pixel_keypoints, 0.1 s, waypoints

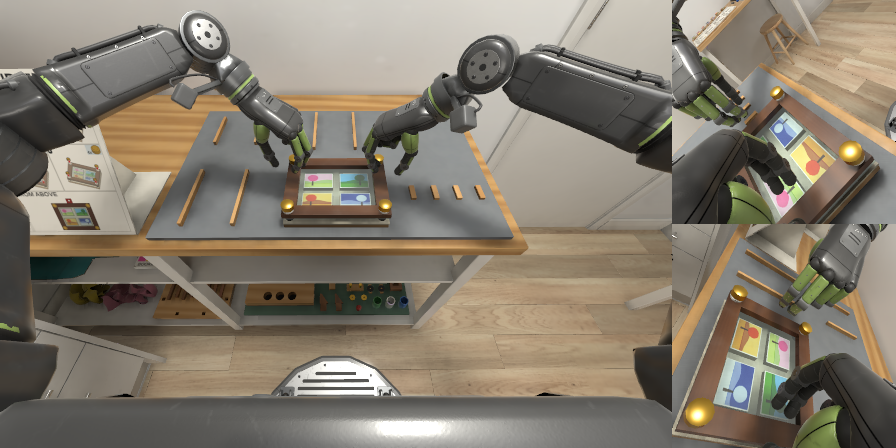R 103 -115 516, 1 59 80, -95 -25 19, 29, tips 15 25 125, 24 69 125, 6 69 125, -10 40 66, -22 39 60. L -102 -123 521, 0 59 81, -97 -19 14, 29, tips 15 -24 124, 24 -69 125, 6 -69 125, -10 -41 66, -22 -38 59. Base. Head 0 54. Camera 456, 0 -59 -81

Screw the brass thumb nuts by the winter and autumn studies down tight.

R562335484564425484538415490t500500500i500500500m500501500r500501499l501500499 L437326493436409493460413496t500499499i500500500m499500500r500500499l500500500 B501500500 E501500
